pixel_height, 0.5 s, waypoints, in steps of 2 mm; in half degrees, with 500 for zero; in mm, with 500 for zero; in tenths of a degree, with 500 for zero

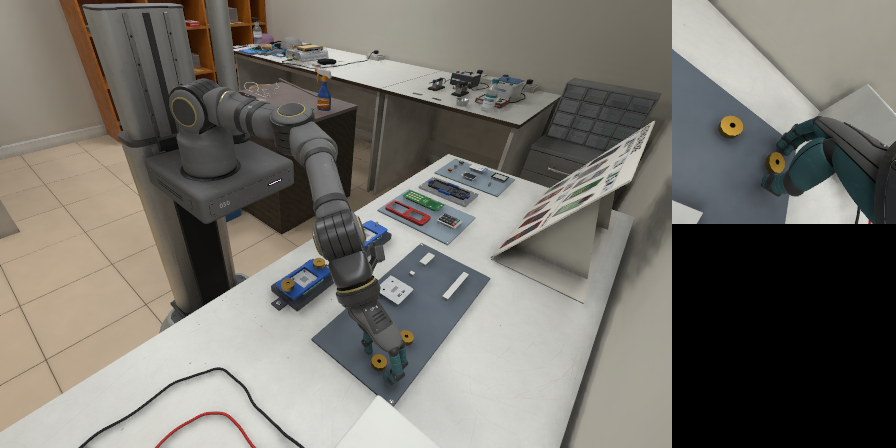R 89 493 315, -1 100 0, 60 1 -80, 38, tips 13 14 105, 20 65 105, 5 65 106. Base. Camera 1315, 2 59 81, 100 -4 0

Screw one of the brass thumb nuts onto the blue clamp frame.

R379360409500500500490t500505500i500495500m500494500
